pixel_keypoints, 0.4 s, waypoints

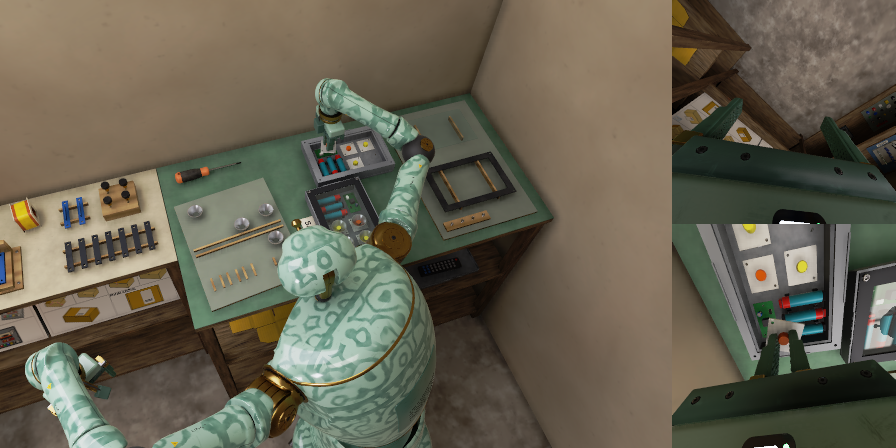R -23 -243 1626, -6 53 85, 38 80 -47, 15. L -556 385 1214, -4 53 85, -56 69 -46, 110. Base. Camera 2138, 5 -53 -85

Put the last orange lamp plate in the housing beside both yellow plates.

R532342513525379510531386514 L235729500232788499277718500 B500500500
